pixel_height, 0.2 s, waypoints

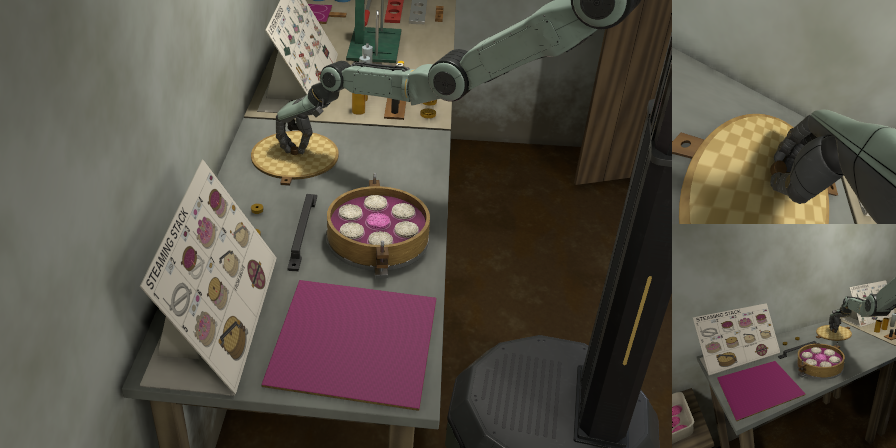R -120 1187 1950, 0 100 0, -91 0 41, 14, tips 20 36 148, 30 71 149, 8 67 149, -13 48 74. Base. Camera 1214, 0 60 80, 100 0 0

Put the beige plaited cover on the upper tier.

R293146027500500500486t501518495i498490496m500492496r500500497 B500500500
